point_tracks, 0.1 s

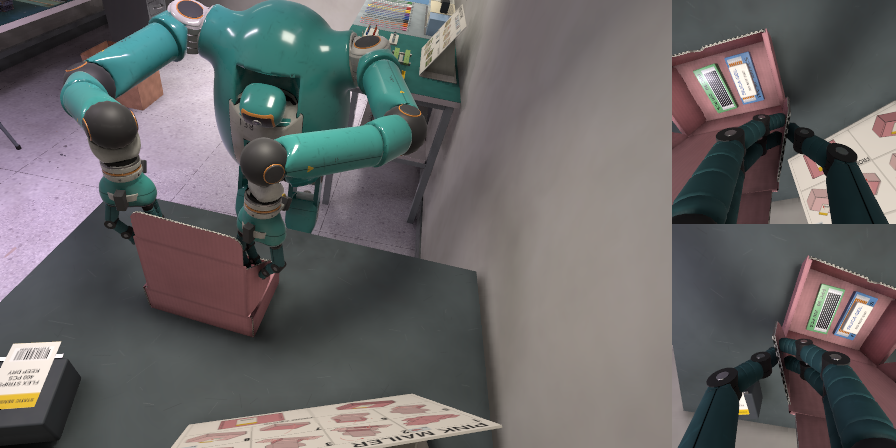R -376 26 748, -13 76 64, 99 2 17, 0, tips 0 -10 145, 12 1 144, -12 6 145. L -142 86 727, -15 76 63, 86 42 -29, 0, tips 0 7 145, 12 -5 146, -12 -7 146. Base. Camera 1558, 12 -72 -68
0: (126.1, 185.2, 0.671)
1: (134.0, 236.3, 0.746)
2: (145.1, 236.5, 0.750)
3: (0.000, -0.010, 0.145)
4: (0.012, 0.001, 0.144)
5: (-0.012, 0.006, 0.145)
10: (261.1, 220.0, 0.651)
11: (263.2, 271.5, 0.724)
12: (254.6, 266.7, 0.730)
13: (0.000, 0.007, 0.145)
14: (0.012, -0.005, 0.146)
15: (-0.012, -0.007, 0.146)
base: (0.000, 0.000, 0.000)

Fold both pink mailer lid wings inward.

0: (131.4, 187.5, 0.665)
1: (140.5, 235.6, 0.747)
2: (150.2, 238.1, 0.745)
3: (0.000, 0.019, 0.126)
4: (0.012, -0.017, 0.134)
5: (-0.012, -0.015, 0.134)
10: (252.4, 219.4, 0.648)
11: (258.0, 268.6, 0.727)
12: (247.7, 265.8, 0.728)
13: (0.000, -0.022, 0.126)
14: (0.012, 0.017, 0.133)
15: (-0.012, 0.017, 0.133)
